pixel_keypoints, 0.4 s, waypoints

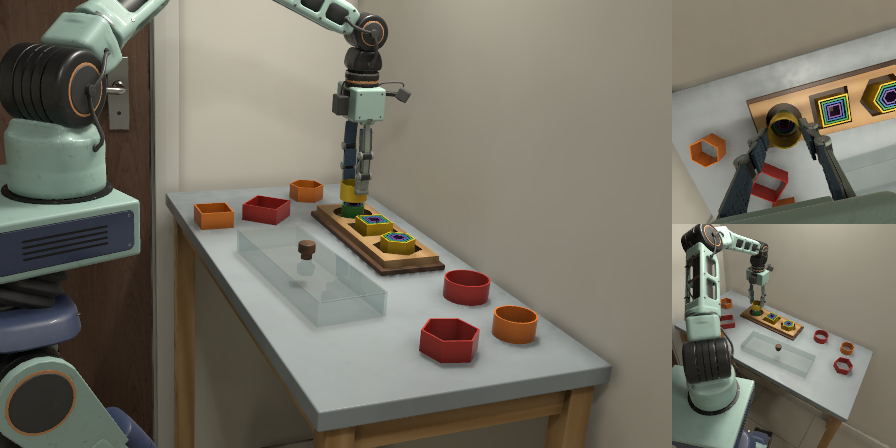R 37 -87 1625, -6 94 33, 37 32 -87, 52. Base. Camera 522, 6 -95 -31

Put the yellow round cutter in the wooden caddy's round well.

R522344501511428499525442503 B500500500
